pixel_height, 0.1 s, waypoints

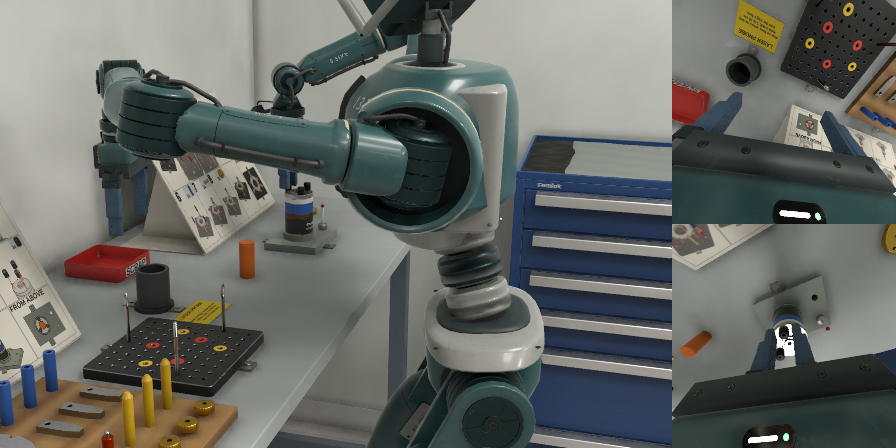R -95 437 1802, 0 100 1, 43 0 90, 22. L -317 383 1343, 0 100 0, -10 0 -99, 110. Base. Camera 570, 0 28 96, 100 -1 0

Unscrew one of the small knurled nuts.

R287180134500580500500 L128215188 B501501500
